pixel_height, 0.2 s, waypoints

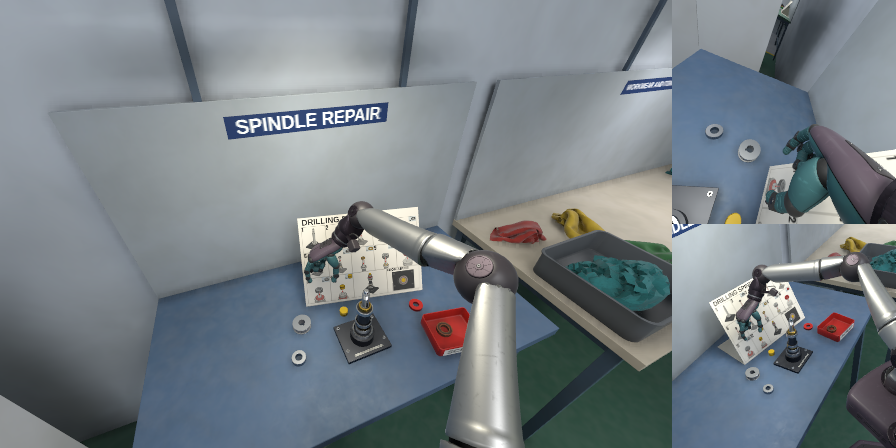R -43 613 565, 0 99 -15, -100 0 -2, 37, tips 15 11 124, 15 83 125, 7 44 74, -10 40 66, -21 39 60. Base. Camera 765, 0 58 81, 100 0 0

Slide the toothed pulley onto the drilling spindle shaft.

R311290125507479501501t500500500m500500500r500500499l500501499 B500500500
